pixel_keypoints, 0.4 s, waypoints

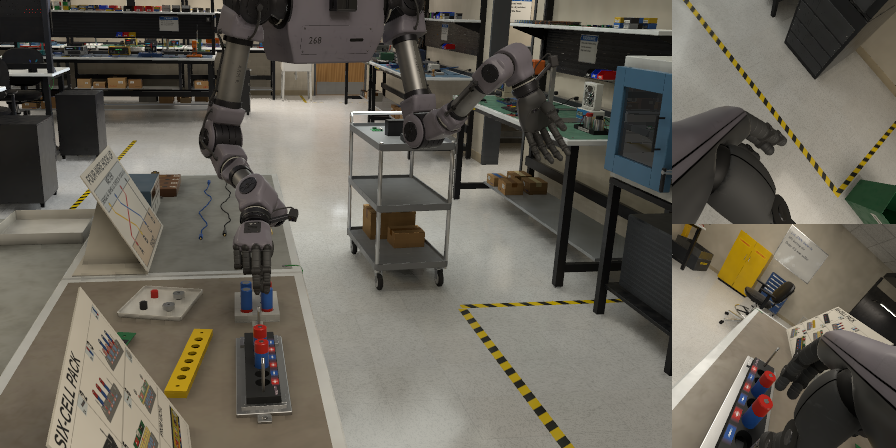R -147 126 1444, 3 100 -4, 5 -4 -100, 42, tips 15 18 124, 23 75 125, 5 75 125, -11 40 66, -27 38 59. L 530 -195 1680, 38 77 -51, -27 -44 -86, 96, tips 15 12 123, 26 -105 124, 5 -106 125, -16 -106 122, -40 -102 103. Base. Camera 672, 2 -96 -29

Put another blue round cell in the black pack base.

R427487558420569554435570560t500500500i500500500m500500500r500501499l500500500 L697322500724354500724394500t500500500 B500500500
